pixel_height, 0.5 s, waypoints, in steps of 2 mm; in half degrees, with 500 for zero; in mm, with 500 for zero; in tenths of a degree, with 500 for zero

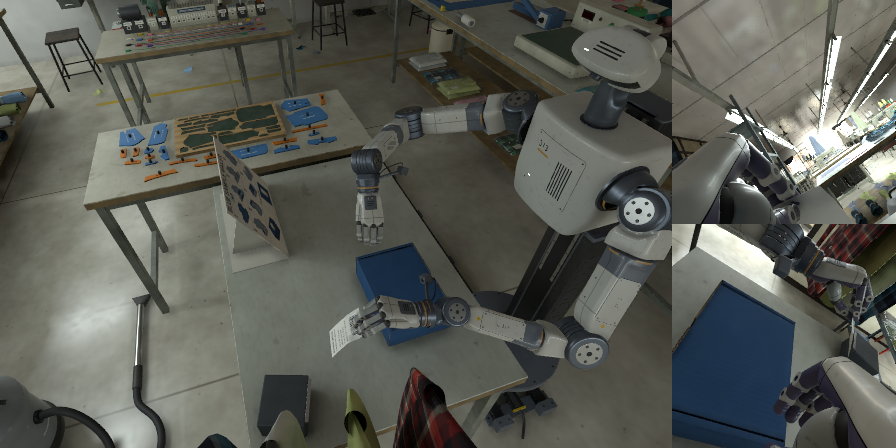R 83 856 800, 0 100 1, 5 1 -100, 26, tips 15 26 125, 21 67 125, 4 67 125, -12 68 122, -27 70 109. L 24 834 498, -84 53 -11, 53 85 7, 0, tips 15 -40 123, 22 -50 126, 4 -53 124, -13 -46 121, -27 -49 109. Base. Camera 1799, -3 71 70, 100 4 0

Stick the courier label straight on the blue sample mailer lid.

R368238466501492500499t500500500i500500501m500500500r500500500l500500500 L380281487500487500500t503491497i498507497m500502499r500500500l500500500 B500500500
